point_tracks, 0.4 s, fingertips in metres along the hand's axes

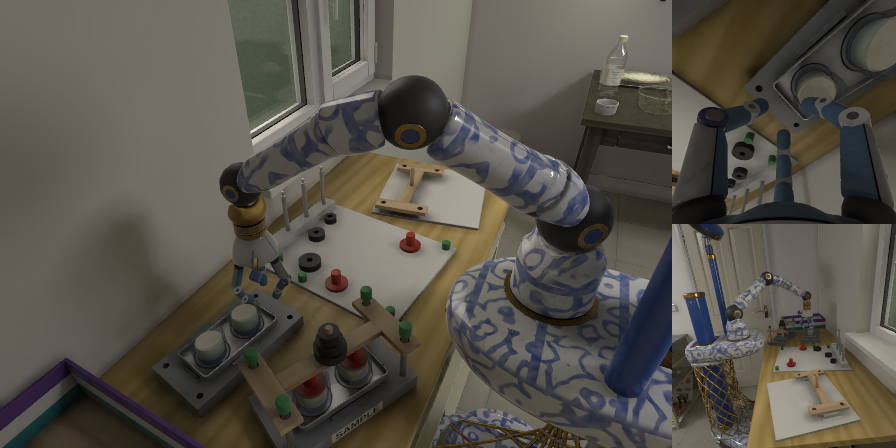R -150 136 904, 5 82 57, -94 -15 31, 43, tips 0 -28 147, 26 15 146, -26 14 147. Base. Camera 744, -5 -82 -58
0: (252.8, 242.8, 0.835)
1: (276.0, 292.0, 0.895)
2: (248.9, 285.9, 0.914)
3 thumb: (0.000, -0.028, 0.147)
4 index: (0.026, 0.015, 0.146)
5 middle: (-0.026, 0.014, 0.147)
base: (0.000, 0.000, 0.000)

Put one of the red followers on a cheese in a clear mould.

0: (294.0, 226.1, 0.888)
1: (312.9, 273.3, 0.948)
2: (287.6, 267.9, 0.967)
3 thumb: (0.000, -0.027, 0.147)
4 index: (0.024, 0.014, 0.146)
5 middle: (-0.025, 0.014, 0.147)
